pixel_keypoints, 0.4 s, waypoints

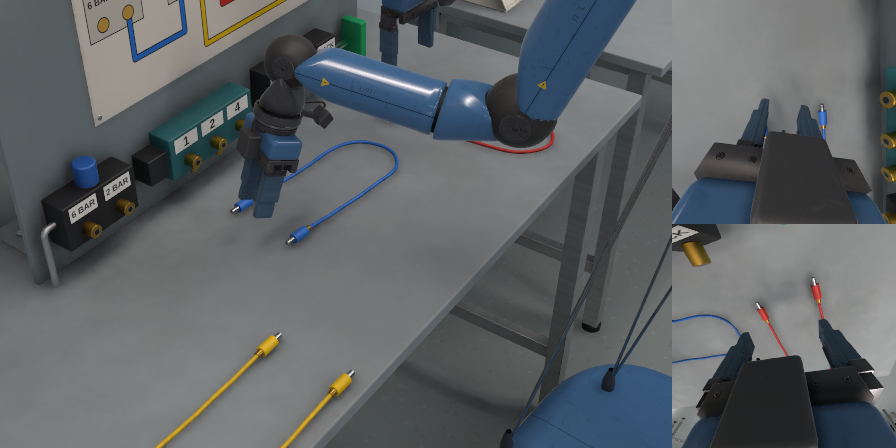R 125 -303 1744, 1 79 61, 65 -48 59, 94. L -118 -35 1481, -25 85 47, -47 -53 70, 42. Base. Camera 955, -1 -79 -61

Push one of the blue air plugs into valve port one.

R572146500 L435318557405415543432439550 B500500500
